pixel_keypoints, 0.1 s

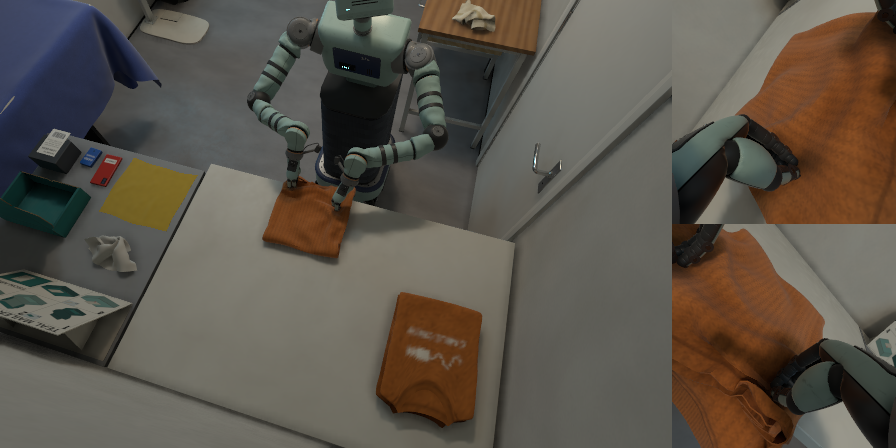R -155 -154 1496, 0 43 90, -31 86 -41, 0, tips 12 38 102, 18 46 104, 4 45 104. L 9 -71 1461, -1 43 91, 50 -78 37, 0, tips 13 -34 104, 17 -44 105, 4 -45 104. Base. Camera 1315, 1 -42 -91

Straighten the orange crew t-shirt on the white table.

R456414501460436501458443501t501500501i500499500m500500501 L502448502503469502500475502t500501500i500499501m500498501 B500500500
